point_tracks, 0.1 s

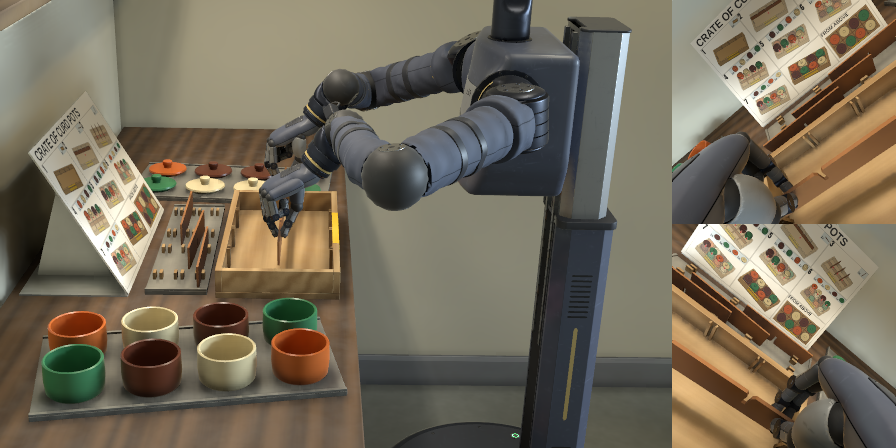R -105 -94 2020, -6 93 37, -100 -5 -4, 0, tips 15 40 124, 23 54 125, 7 54 125, -10 43 56, -22 42 50. L -100 11 1753, -6 93 36, 100 5 4, 0, tips 15 -41 124, 16 -55 125, 7 -45 62, -10 -42 56, -22 -41 51. Base. Camera 762, 2 -93 -37
0: (286.5, 121.4, 1.976)
1: (288.9, 177.7, 2.021)
2: (279.2, 177.2, 2.020)
3: (0.015, 0.040, 0.124)
4: (0.023, 0.054, 0.125)
5: (0.007, 0.054, 0.125)
6: (-0.010, 0.043, 0.056)
7: (-0.022, 0.042, 0.050)
10: (282.2, 165.7, 1.710)
11: (285.0, 229.6, 1.753)
12: (273.8, 229.0, 1.752)
13: (0.015, -0.041, 0.124)
14: (0.016, -0.055, 0.125)
15: (0.007, -0.045, 0.062)
16: (-0.010, -0.042, 0.056)
17: (-0.022, -0.041, 0.051)
base: (0.000, 0.000, 0.000)

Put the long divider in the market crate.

0: (286.4, 124.1, 1.978)
1: (288.9, 180.3, 2.023)
2: (279.2, 179.8, 2.022)
3: (0.016, 0.053, 0.119)
4: (0.022, 0.048, 0.123)
5: (0.006, 0.046, 0.121)
6: (-0.010, 0.042, 0.056)
7: (-0.021, 0.042, 0.051)
10: (282.3, 169.3, 1.712)
11: (285.1, 233.0, 1.756)
12: (274.0, 232.5, 1.755)
13: (0.016, -0.055, 0.119)
14: (0.019, -0.041, 0.119)
15: (0.006, -0.045, 0.062)
16: (-0.010, -0.042, 0.057)
17: (-0.021, -0.042, 0.051)
